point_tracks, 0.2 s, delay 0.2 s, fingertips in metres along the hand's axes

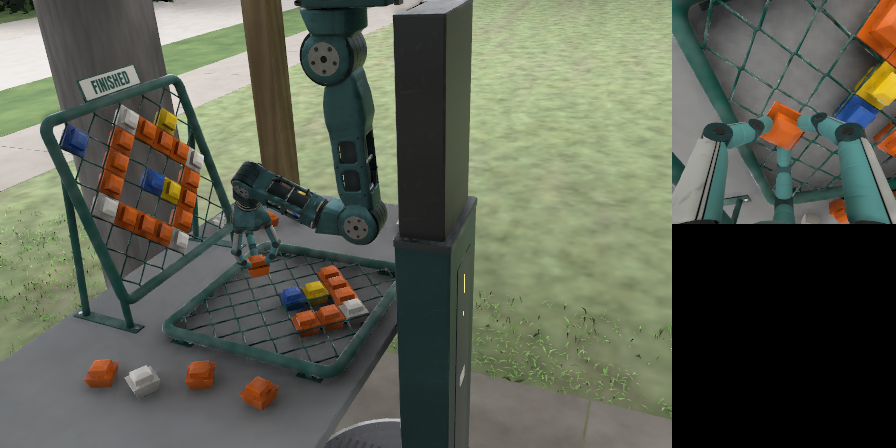R -195 84 1509, 7 90 43, 33 39 -86, 35, tips 0 -24 152, 23 13 152, -23 14 151. Base. Camera 803, -7 -90 -43
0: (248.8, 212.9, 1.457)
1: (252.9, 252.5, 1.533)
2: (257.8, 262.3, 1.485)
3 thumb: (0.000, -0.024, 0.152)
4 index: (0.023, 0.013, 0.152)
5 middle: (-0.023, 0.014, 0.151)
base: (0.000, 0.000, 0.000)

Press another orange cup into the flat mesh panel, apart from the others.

0: (249.8, 216.9, 1.464)
1: (254.5, 257.4, 1.533)
2: (258.0, 264.6, 1.498)
3 thumb: (0.000, -0.004, 0.142)
4 index: (-0.003, 0.000, 0.137)
5 middle: (0.003, 0.001, 0.137)
